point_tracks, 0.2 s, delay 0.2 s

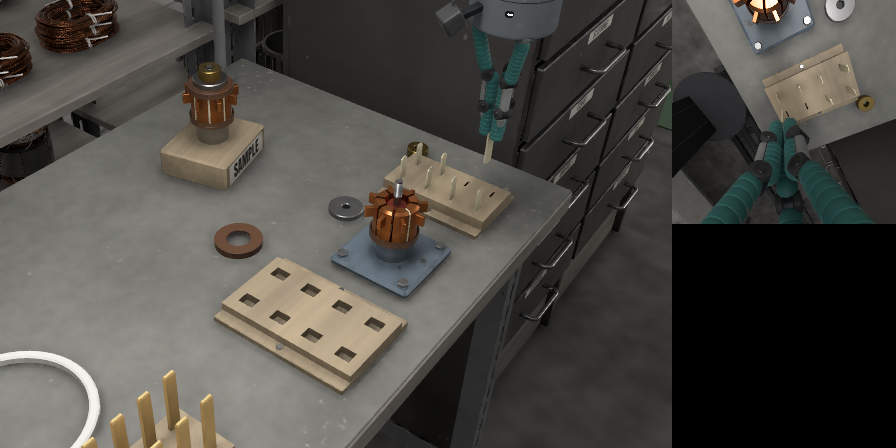R 193 -118 1050, -3 79 61, -95 -21 22, 3. Camera 689, 4 -78 -62
0: (508.5, 35.6, 0.976)
1: (502.7, 128.0, 1.047)
2: (484.0, 124.5, 1.052)

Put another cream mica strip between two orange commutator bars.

0: (454.4, 51.4, 0.902)
1: (446.2, 151.8, 0.970)
2: (436.2, 143.1, 0.983)
